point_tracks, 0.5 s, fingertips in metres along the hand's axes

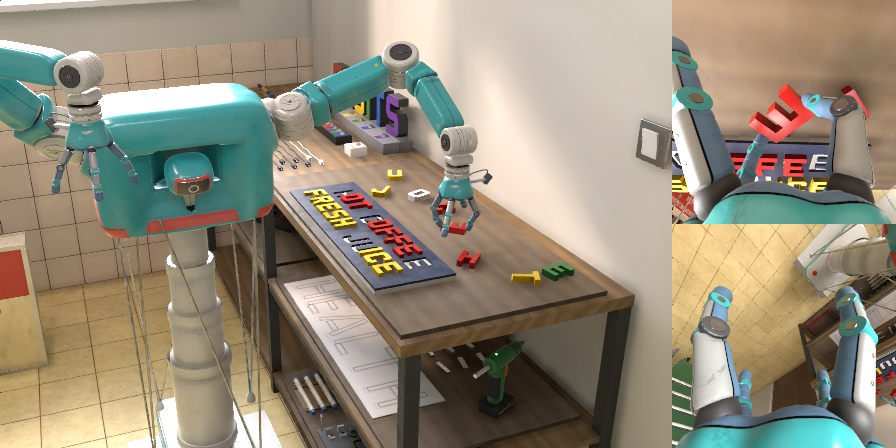R -462 -79 1503, 1 92 40, 94 -15 31, 126, tips 0 -73 123, 72 0 123, 0 72 123, -72 0 123. L 291 1 1922, 1 92 39, 93 14 -35, 55, tips 0 34 123, 98 0 106, 0 -35 123, -98 0 106. Base. Camera 844, -2 -92 -40
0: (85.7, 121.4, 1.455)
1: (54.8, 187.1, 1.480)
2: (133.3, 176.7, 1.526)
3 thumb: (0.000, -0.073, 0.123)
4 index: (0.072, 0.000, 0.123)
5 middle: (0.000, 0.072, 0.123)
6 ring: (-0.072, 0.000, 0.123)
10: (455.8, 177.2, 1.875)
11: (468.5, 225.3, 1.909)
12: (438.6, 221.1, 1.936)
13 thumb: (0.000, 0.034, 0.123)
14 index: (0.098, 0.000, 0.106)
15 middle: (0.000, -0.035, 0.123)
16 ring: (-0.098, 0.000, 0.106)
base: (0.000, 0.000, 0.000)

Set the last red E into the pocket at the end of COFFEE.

0: (85.8, 121.4, 1.455)
1: (54.8, 187.1, 1.480)
2: (133.3, 176.7, 1.526)
10: (440.2, 184.5, 1.828)
11: (441.6, 236.6, 1.847)
12: (434.6, 226.7, 1.902)
13 thumb: (0.000, 0.024, 0.121)
15 middle: (0.000, -0.021, 0.119)
16 ring: (-0.099, 0.000, 0.106)
